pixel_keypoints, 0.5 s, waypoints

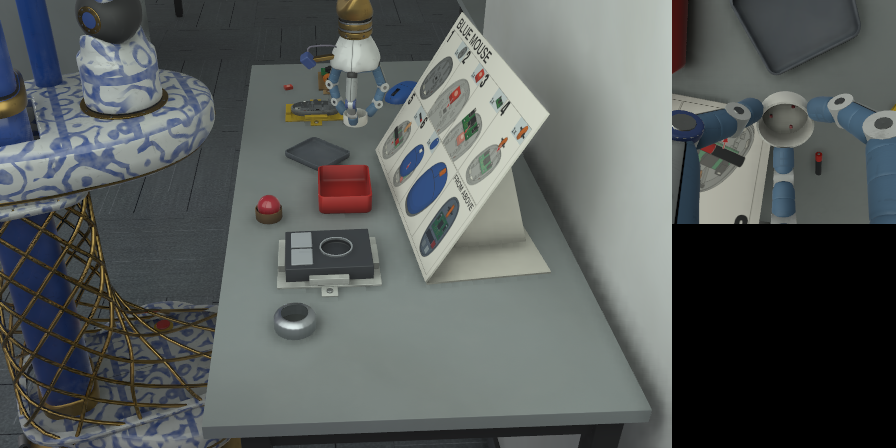R 36 -209 1437, 2 83 56, 16 -55 82, 39, tips 0 -26 146, 24 14 146, -24 14 146. Base. Camera 701, -1 -84 -55

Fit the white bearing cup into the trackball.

R512279425511385432514367425t500510496i486493495m513493495 B500500500
